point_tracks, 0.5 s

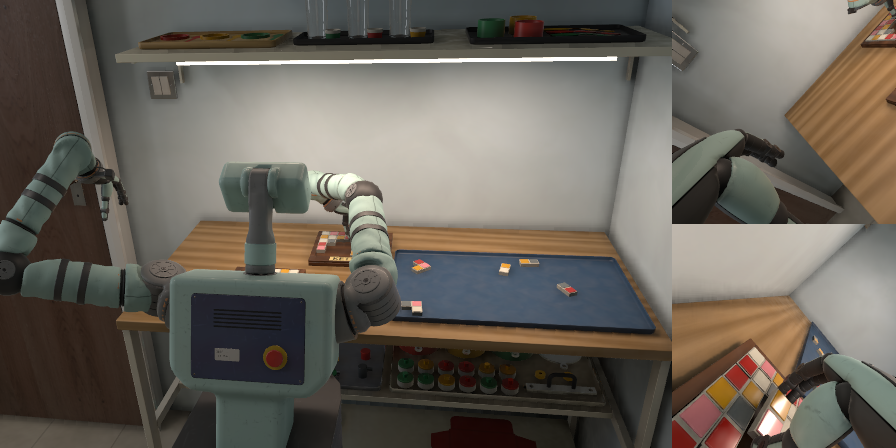R 70 32 1758, 20 91 35, 97 -14 -20, 45, tips 13 11 105, 17 69 105, 3 69 105. L -541 -37 1458, 4 91 41, -14 41 -90, 81, tips 13 10 103, 18 -89 104, 3 -90 105. Base. Camera 1643, -3 -91 -41
0: (350.9, 196.0, 1.716)
1: (348.0, 235.4, 1.764)
2: (369.5, 232.5, 1.751)
3: (0.013, 0.011, 0.105)
4: (0.017, 0.069, 0.105)
5: (0.003, 0.069, 0.105)
10: (104.0, 161.1, 1.409)
11: (103.5, 216.1, 1.413)
12: (123.2, 200.1, 1.503)
13: (0.013, 0.010, 0.103)
14: (0.018, -0.089, 0.104)
15: (0.003, -0.090, 0.105)
base: (0.000, 0.000, 0.000)

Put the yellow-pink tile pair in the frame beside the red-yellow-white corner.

0: (351.5, 199.7, 1.720)
1: (350.9, 238.6, 1.767)
2: (367.6, 236.4, 1.757)
3: (0.014, 0.021, 0.104)
4: (0.017, 0.062, 0.105)
5: (0.003, 0.066, 0.105)
